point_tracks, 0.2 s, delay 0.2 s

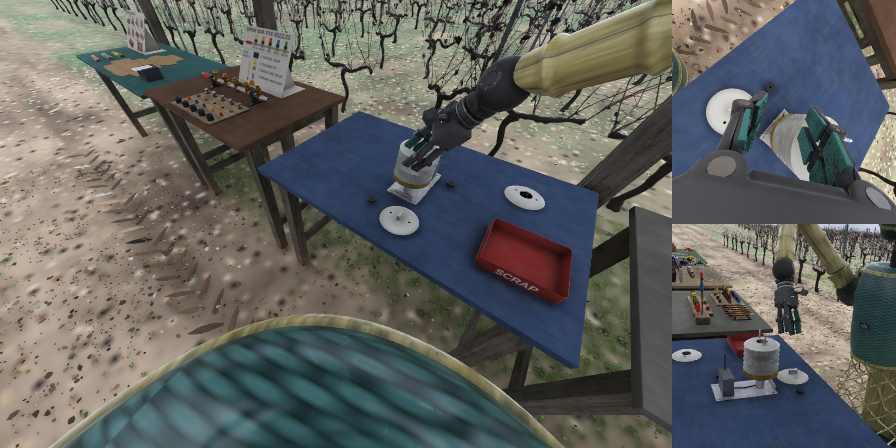R 212 -188 604, -39 26 88, 21 -91 37, 52. Base. Camera 557, 0 -65 -76
0: (451.5, 124.4, 0.499)
1: (412.6, 164.3, 0.591)
2: (414.8, 143.0, 0.618)
base: (0.000, 0.000, 0.000)

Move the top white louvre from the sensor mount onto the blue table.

0: (452.5, 116.6, 0.508)
1: (408.3, 146.2, 0.608)
2: (421.2, 129.4, 0.629)
